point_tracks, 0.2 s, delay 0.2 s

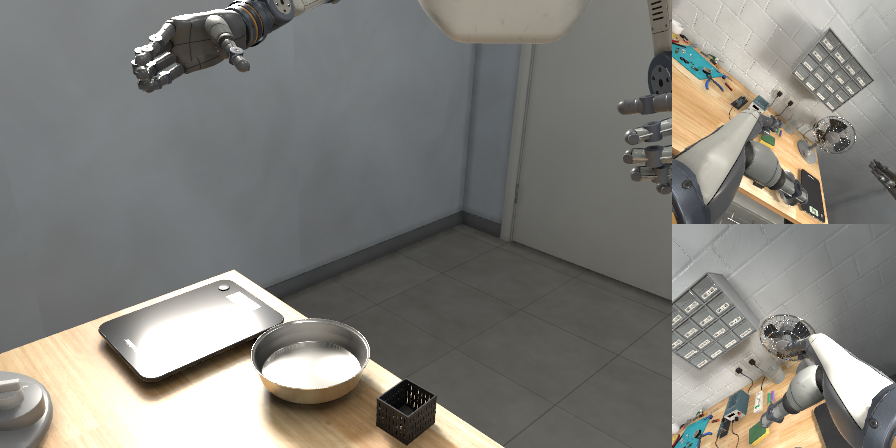R -173 -194 757, 15 67 -73, -99 3 -17, 96, tips 15 -12 123, 21 106 124, 4 106 125, -13 107 122, -28 104 102. L 280 -94 585, -92 7 39, 33 -42 85, 96, tips 15 12 123, 21 -106 124, 4 -106 125, -13 -107 122, -28 -104 102. Camera 506, -1 -92 -40
0: (193.6, 19.9, 0.845)
1: (240.2, 63.0, 0.767)
2: (142.0, 61.9, 0.747)
3: (0.015, -0.012, 0.123)
4: (0.021, 0.106, 0.124)
5: (0.004, 0.106, 0.125)
6: (-0.013, 0.107, 0.122)
7: (-0.028, 0.104, 0.102)
10: (788.1, 103.6, 0.538)
11: (629.5, 105.9, 0.634)
12: (639.3, 141.8, 0.536)
13: (0.015, 0.012, 0.123)
14: (0.021, -0.106, 0.124)
15: (0.004, -0.106, 0.125)
16: (-0.013, -0.107, 0.122)
17: (-0.028, -0.104, 0.102)

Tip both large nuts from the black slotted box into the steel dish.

0: (196.8, 53.4, 0.863)
1: (242.7, 98.8, 0.785)
2: (146.8, 98.8, 0.765)
10: (773.9, 152.2, 0.556)
11: (621.7, 147.2, 0.652)
12: (629.8, 189.3, 0.554)
